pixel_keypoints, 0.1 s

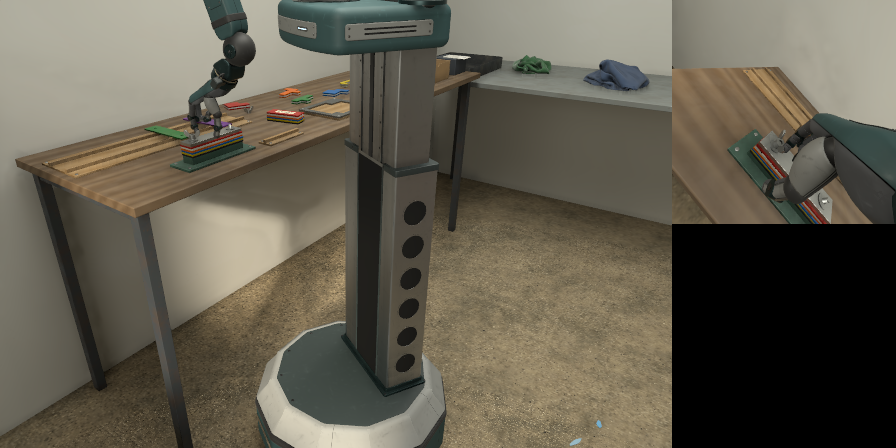R -332 -238 1334, 0 90 45, -89 -20 41, 30, tips 15 17 124, 14 81 126, 6 43 74. Base. Camera 1325, -1 -89 -45

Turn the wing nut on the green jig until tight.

R358293486372367489357364485i501495500m500500500 B500500500
